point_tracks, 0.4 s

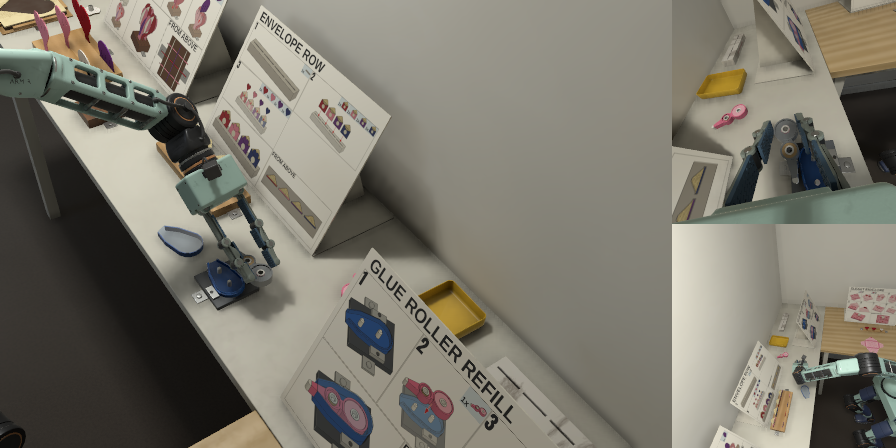R -133 65 1302, 50 86 5, -73 46 -51, 40. Camera 1055, 5 -70 -71
0: (220.1, 200.3, 1.296)
1: (269.9, 253.3, 1.318)
2: (242.5, 270.3, 1.287)

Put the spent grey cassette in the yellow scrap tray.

0: (265.6, 218.3, 1.272)
1: (320.8, 261.8, 1.310)
2: (305.1, 280.8, 1.278)
